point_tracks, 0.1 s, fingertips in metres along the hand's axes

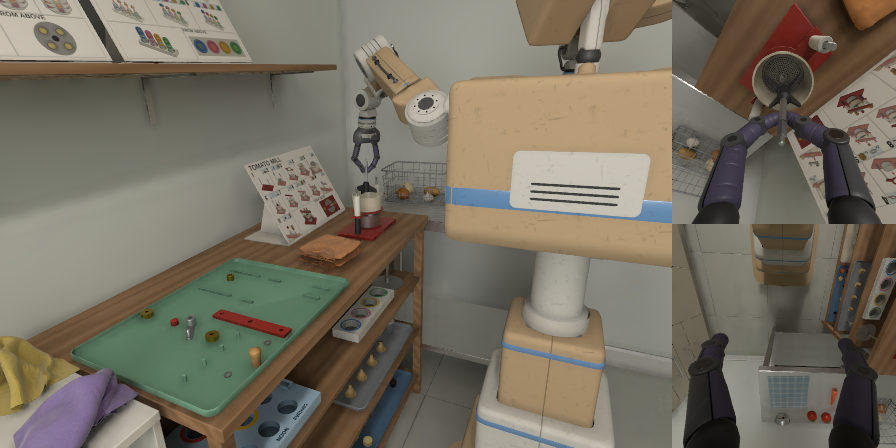R 565 -184 1024, 5 94 32, -88 -11 46, 126, tips 0 -74 146, 0 74 147. L 102 -191 1449, 0 89 46, -95 14 -26, 2, tips 0 9 145, 0 -10 146. Base. Camera 518, -5 -94 -33
0: (573.1, 96.3, 0.985)
1: (601.8, 148.3, 0.990)
2: (533.7, 146.8, 1.057)
3 thumb: (0.000, -0.074, 0.146)
4 index: (0.000, 0.074, 0.147)
10: (365.7, 133.5, 1.394)
11: (361.5, 168.1, 1.446)
12: (367.6, 167.5, 1.452)
13 thumb: (0.000, 0.009, 0.145)
14 index: (0.000, -0.010, 0.146)
base: (0.000, 0.000, 0.000)

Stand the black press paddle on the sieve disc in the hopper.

0: (573.2, 96.3, 0.985)
1: (601.8, 148.4, 0.990)
2: (533.8, 146.8, 1.057)
10: (365.3, 134.6, 1.394)
11: (362.0, 169.2, 1.446)
12: (367.4, 168.5, 1.451)
13 thumb: (0.000, -0.010, 0.136)
14 index: (0.000, 0.019, 0.128)
